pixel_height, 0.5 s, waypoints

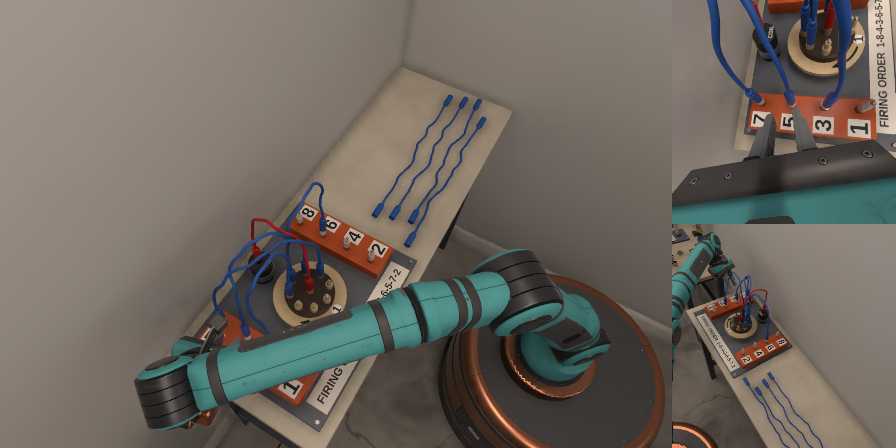R -190 880 291, 15 79 59, 97 0 -25, 24. Camera 1014, 2 84 54, 100 -2 0

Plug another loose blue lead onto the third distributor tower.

R280352134484496503500
